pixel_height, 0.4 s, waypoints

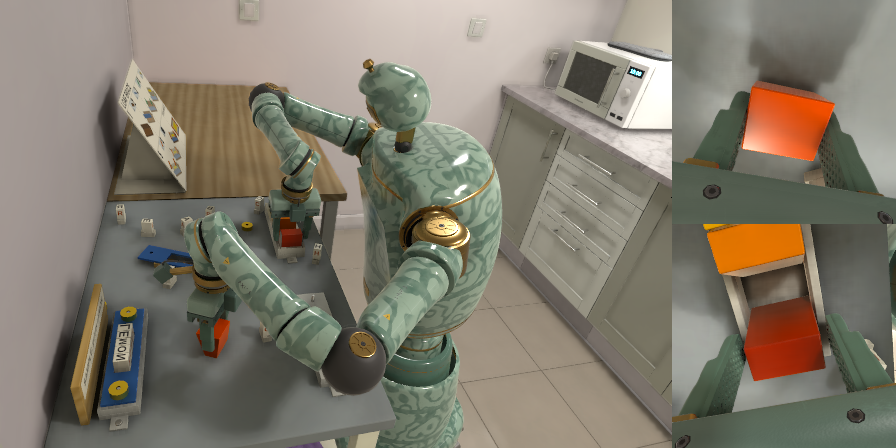R -37 636 955, -4 99 15, 96 0 27, 61. L -148 650 628, -1 100 1, 21 -1 98, 49. Base. Camera 689, 6 53 85, 99 -11 0

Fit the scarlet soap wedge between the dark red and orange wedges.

R286215100500499500504 L215306098500498500496 B500500500
